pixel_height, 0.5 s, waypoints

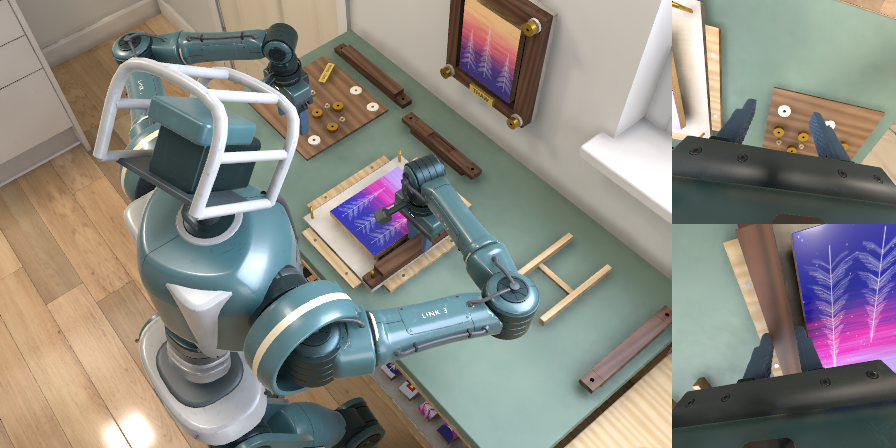R 84 1217 838, -1 100 1, -60 -2 80, 29. L -174 1134 1114, 0 100 -1, -61 1 79, 70. Base. Camera 1261, -6 81 59, 100 7 0

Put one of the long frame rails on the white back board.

R419240041499500500515 L292118128500500500474 B500500500
